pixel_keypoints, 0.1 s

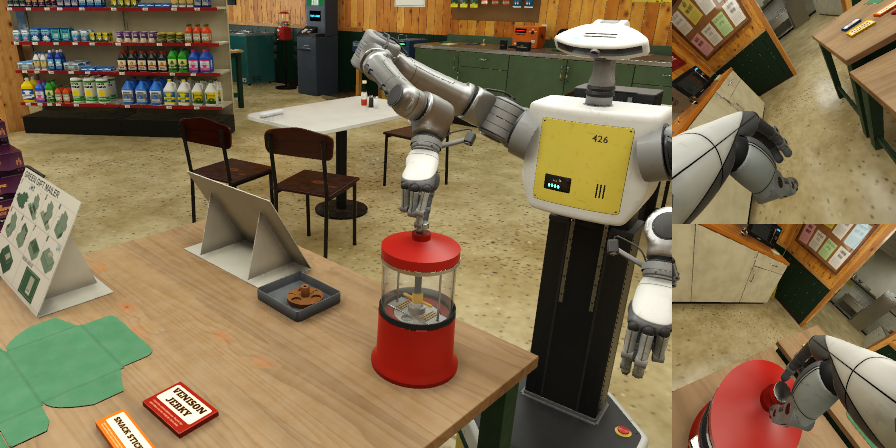R 181 -5 1206, 0 93 37, -38 34 -86, 23, tips 14 23 134, 17 78 135, 7 47 80, -11 44 71. L 514 237 992, 0 93 37, 50 -32 81, 30, tips 15 -27 134, 25 -73 135, 7 -74 135, -11 -44 71. Base. Camera 794, 0 -93 -37

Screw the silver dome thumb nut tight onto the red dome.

R588413500587491498582499502t501505500i500496500m500500500r500500500 L808612500795691502793715498t500501499i501501500m500500500r500500500 B500500500
